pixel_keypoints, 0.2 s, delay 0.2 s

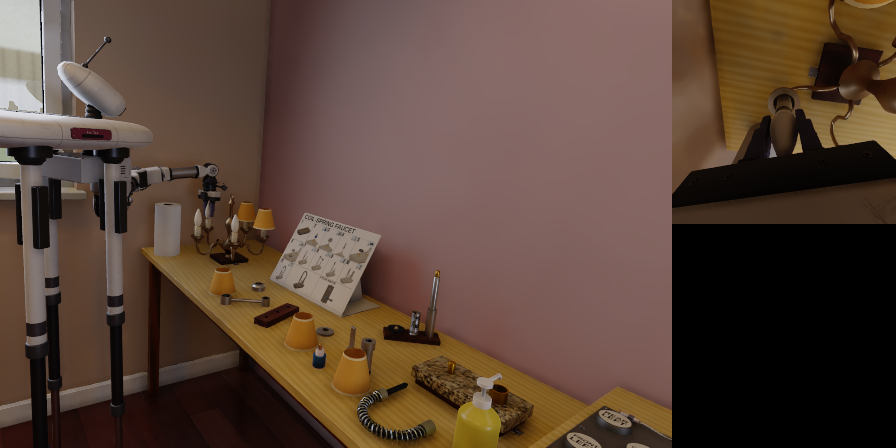R -647 -51 2242, -9 98 20, 85 18 -50, 32. Base. Camera 637, 9 -98 -19

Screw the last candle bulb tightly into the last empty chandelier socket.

R374449499368482502377486498 B500500500
